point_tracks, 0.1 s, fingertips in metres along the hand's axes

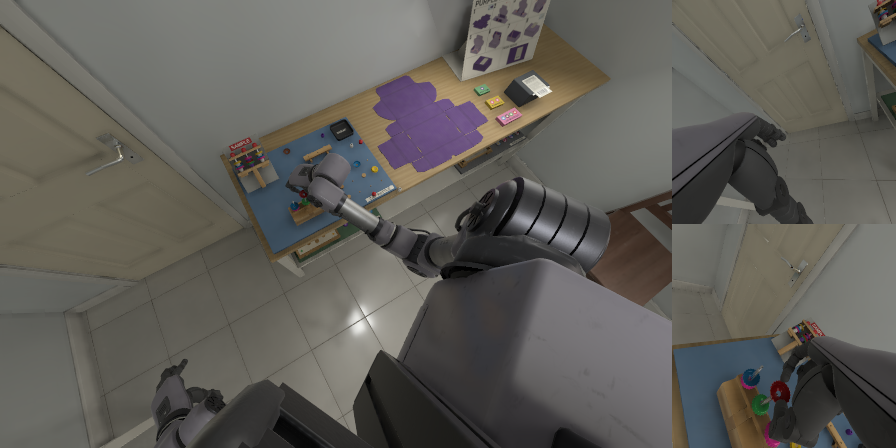R -107 -104 804, 0 31 95, -89 -43 14, 13, tips 16 26 108, 22 64 110, 5 43 69, -12 41 61, -27 39 55. L -347 392 602, 0 32 95, 86 49 -16, 96, tips 15 12 123, 26 -105 124, 5 -106 125, -16 -106 122, -40 -102 103. Base. Camera 1710, 0 -32 -95
0: (297.7, 173.7, 0.690)
1: (307.3, 194.0, 0.802)
2: (298.7, 189.9, 0.806)
3 thumb: (0.016, 0.026, 0.108)
4 index: (0.022, 0.064, 0.110)
5 middle: (0.005, 0.043, 0.069)
6 ring: (-0.012, 0.041, 0.061)
7 little: (-0.027, 0.039, 0.055)
10: (164.9, 397.0, 0.488)
11: (214.9, 393.1, 0.593)
12: (179.6, 365.6, 0.612)
13 thumb: (0.015, 0.012, 0.123)
14 index: (0.026, -0.105, 0.124)
15 middle: (0.005, -0.106, 0.125)
16 ring: (-0.016, -0.106, 0.122)
17 little: (-0.040, -0.102, 0.103)
base: (0.000, 0.000, 0.000)

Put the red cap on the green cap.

0: (298.0, 174.6, 0.695)
1: (307.1, 194.4, 0.807)
2: (299.4, 190.8, 0.811)
3 thumb: (0.016, 0.028, 0.107)
4 index: (0.022, 0.061, 0.109)
6 ring: (-0.011, 0.041, 0.061)
7 little: (-0.027, 0.038, 0.056)
10: (164.8, 397.0, 0.488)
11: (214.9, 393.0, 0.593)
12: (179.6, 365.6, 0.612)
